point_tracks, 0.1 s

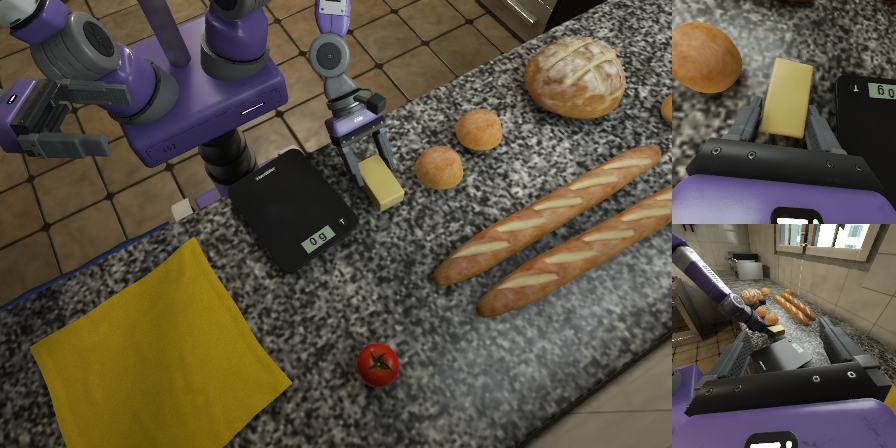R -300 -139 560, 100 1 9, 5 79 -61, 94. L 71 -102 812, 37 83 41, -86 48 -18, 59. Camera 724, -4 -42 -91
0: (11.0, 114.6, 0.549)
1: (119.3, 92.1, 0.595)
2: (94.9, 147.2, 0.525)
10: (349.5, 110.8, 0.762)
11: (354.4, 179.3, 0.805)
12: (389.4, 160.3, 0.819)

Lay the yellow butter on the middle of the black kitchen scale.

0: (11.1, 114.7, 0.549)
1: (119.4, 92.2, 0.595)
2: (95.0, 147.3, 0.525)
10: (349.5, 111.0, 0.763)
11: (355.4, 178.9, 0.805)
12: (388.5, 161.0, 0.819)
